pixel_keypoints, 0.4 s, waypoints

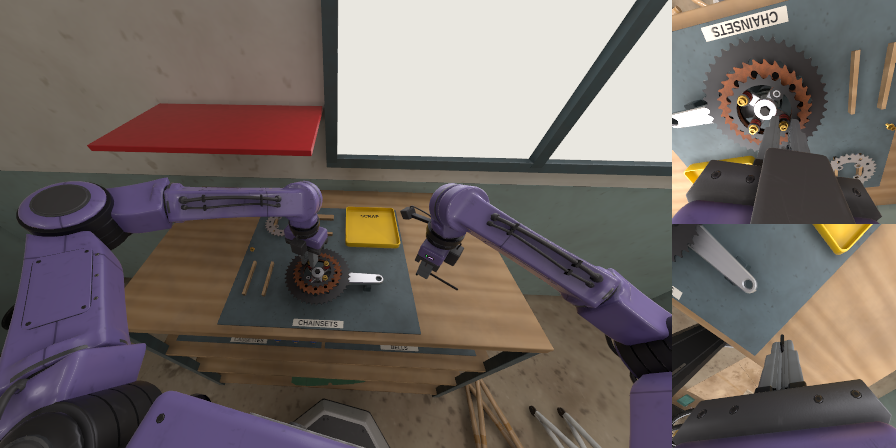R 218 114 549, 0 70 72, 64 -56 54, 4. L -72 98 614, 0 70 72, -91 -30 29, 15. Base. Head 13 46. Camera 597, 0 -70 -72

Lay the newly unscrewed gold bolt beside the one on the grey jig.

R603521500586571504588564497 L469507500469550495477553505 B500500500 E500500
